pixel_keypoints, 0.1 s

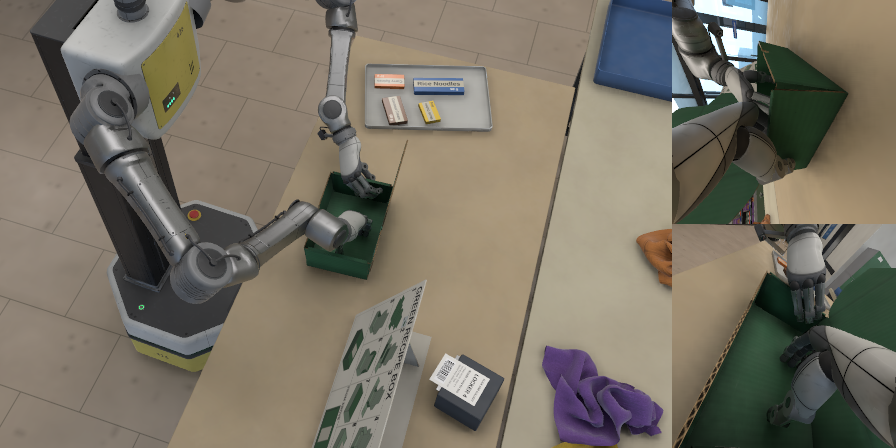R 33 47 2000, 5 56 83, 51 -72 46, 71, tips 11 5 134, 25 92 135, 7 93 135, -11 95 131. L 100 -95 2056, 70 54 46, 23 -78 58, 12, tips 17 -38 133, 24 -65 133, 6 -67 134, -11 -68 131. Base. Camera 1713, 1 -55 -83

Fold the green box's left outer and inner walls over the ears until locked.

R509493506503549507518513505t500505500i500501500m500500500r500500500 L507389475535418487532441481t498515501i501487502m500489501r500490500 B500500500
